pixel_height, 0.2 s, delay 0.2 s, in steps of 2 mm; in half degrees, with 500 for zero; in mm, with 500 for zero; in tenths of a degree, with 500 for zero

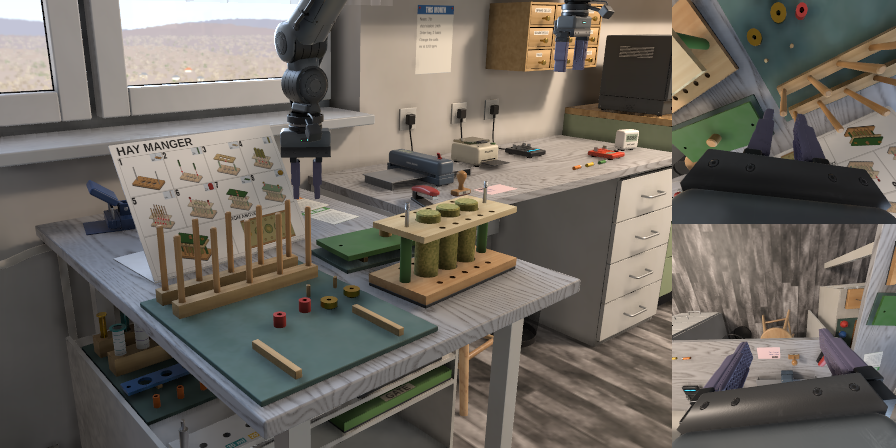R 604 101 1666, 0 100 0, -71 0 -71, 94. L -58 313 1196, 0 100 1, -100 0 -3, 30. Base. Camera 1253, 0 30 95, 100 0 0

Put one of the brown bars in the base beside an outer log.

R569065576 L307205455 B500500500
